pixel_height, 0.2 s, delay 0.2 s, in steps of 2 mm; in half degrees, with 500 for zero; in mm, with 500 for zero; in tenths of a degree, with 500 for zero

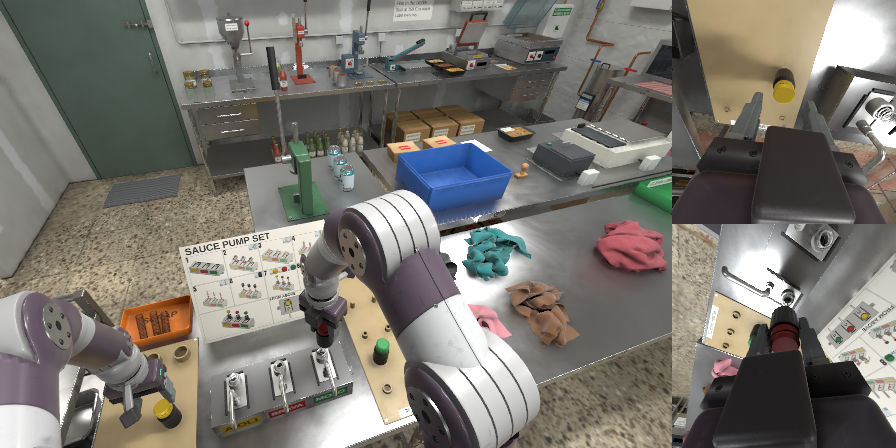R -26 664 399, 1 100 -1, -85 2 53, 41. L -403 748 278, 0 100 1, 95 0 30, 58. Base. Camera 1700, 0 65 76, 100 0 0

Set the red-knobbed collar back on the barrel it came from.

R284339516499402501494 L153399476 B500500500
